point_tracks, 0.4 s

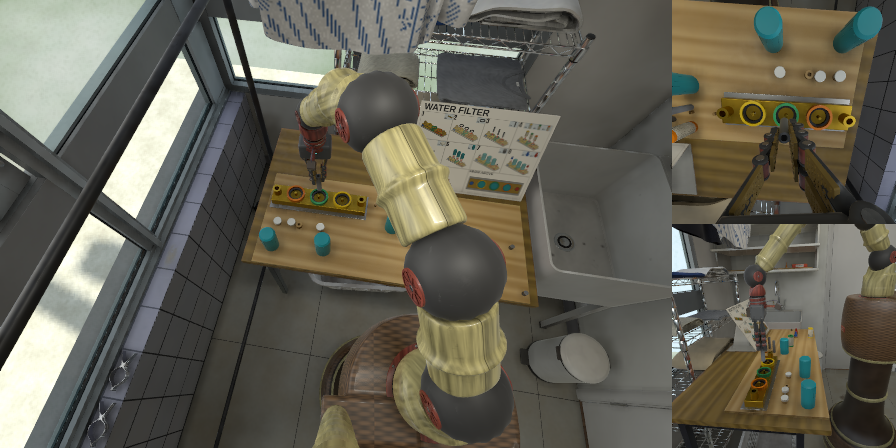R -58 -158 1060, 1 45 90, -100 -4 3, 15. Base. Camera 1070, 0 -44 -90
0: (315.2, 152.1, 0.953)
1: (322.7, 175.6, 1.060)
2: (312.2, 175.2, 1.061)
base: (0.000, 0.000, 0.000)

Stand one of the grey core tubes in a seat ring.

0: (289.7, 152.7, 0.977)
1: (297.1, 175.5, 1.085)
2: (291.2, 175.2, 1.085)
